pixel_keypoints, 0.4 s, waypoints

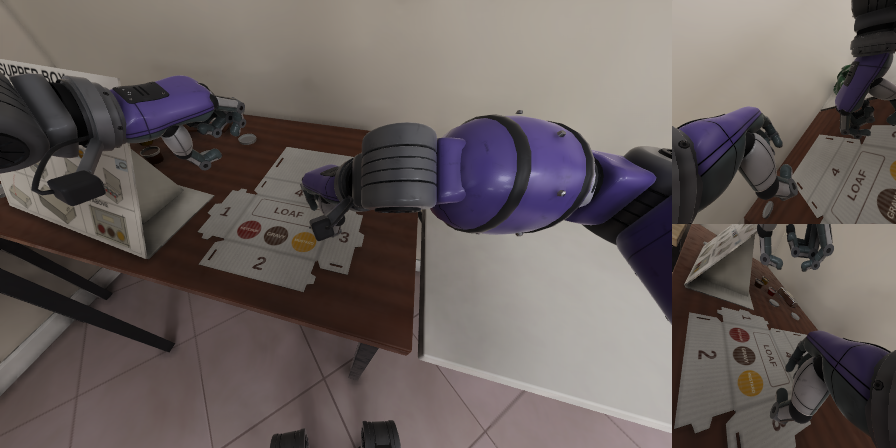R -28 -10 410, -8 55 83, -54 -72 42, 17, tips 17 25 107, 17 69 108, 6 44 74, -10 40 66. L -168 -123 353, 17 16 97, -63 78 -2, 17, tips 17 -24 107, 17 -70 107, 6 -43 74, -10 -40 66. Base. Head -5 50. Camera 1176, 0 -64 -77

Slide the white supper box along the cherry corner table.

R483420516487503509478483510t500501500i500500500m500500500r500500501 L353357631397459542412439565t500500500i500501500m500500500r500500500 B500500500
